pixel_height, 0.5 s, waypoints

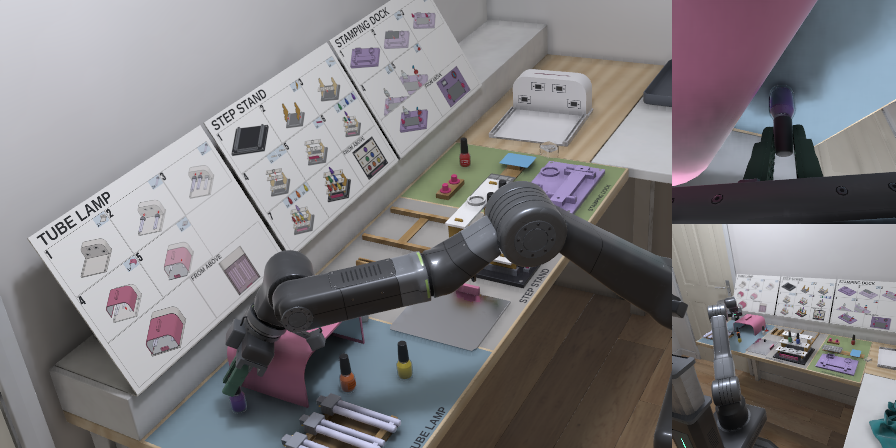R -299 1007 1247, -56 83 -3, 6 0 -100, 17. Base. Camera 1063, -6 50 86, 99 12 0

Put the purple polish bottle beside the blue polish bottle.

R247342145500509500484 B500500500
